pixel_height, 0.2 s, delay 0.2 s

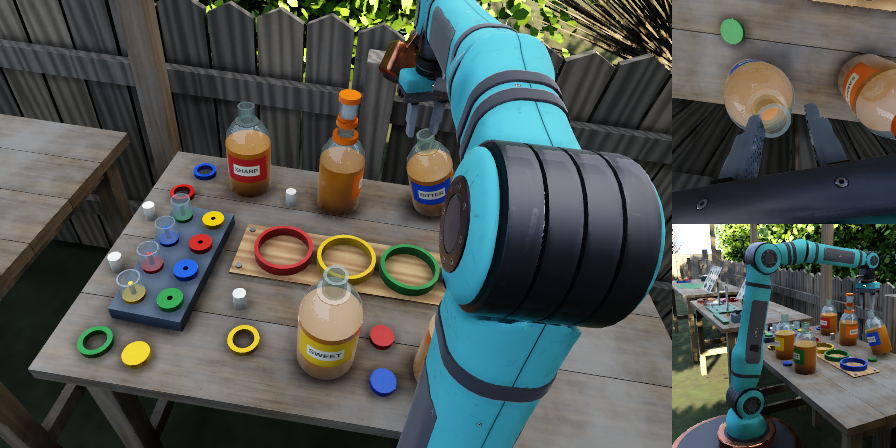R 213 457 768, 6 100 2, -97 7 -21, 39. Camera 691, 6 69 72, 100 -9 0

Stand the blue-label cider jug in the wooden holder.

R425113267498500508518
